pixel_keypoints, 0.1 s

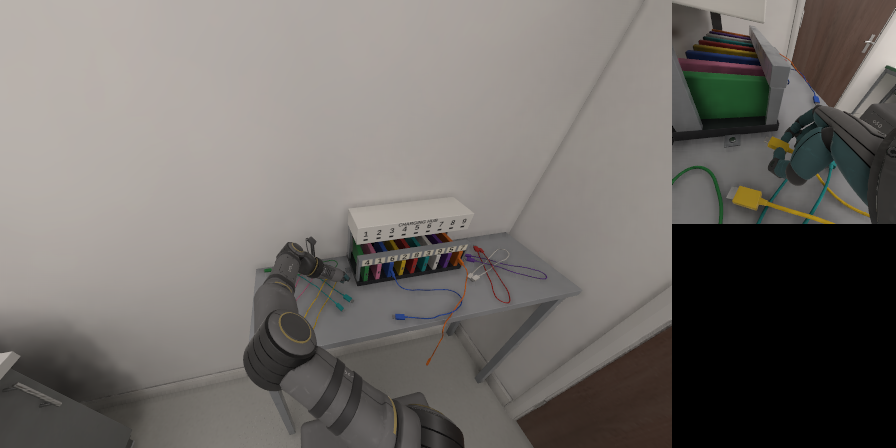R 13 184 772, 22 40 89, 90 27 -35, 3, tips 15 28 90, 15 49 92, 6 38 53. Base. Camera 1504, 0 -81 -59

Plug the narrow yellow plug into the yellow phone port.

R492570458500580462504582466t500504498i501495498m500500500 B500500500
